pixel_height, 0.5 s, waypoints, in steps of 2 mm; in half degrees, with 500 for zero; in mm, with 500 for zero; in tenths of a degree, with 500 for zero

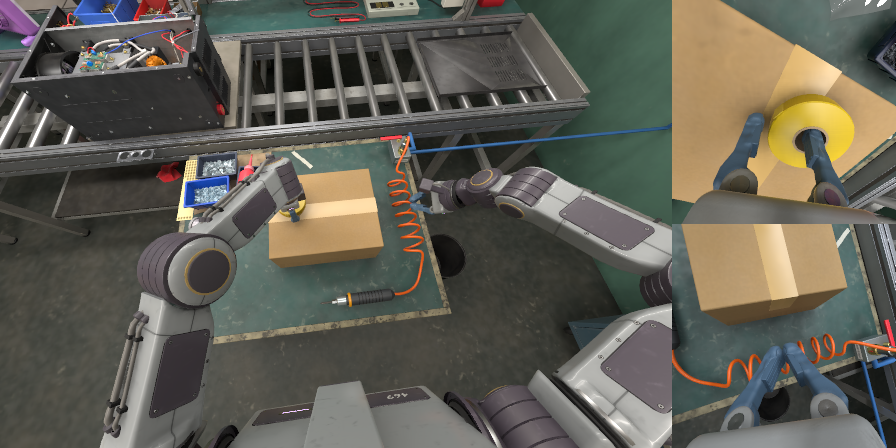R 211 533 268, -51 83 24, -10 -34 94, 0. L -125 583 272, 0 100 0, -31 0 95, 43. Base. Camera 1444, 0 93 36, 100 0 0

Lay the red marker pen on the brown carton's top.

R414202455 L290206437500500500503 B500500500
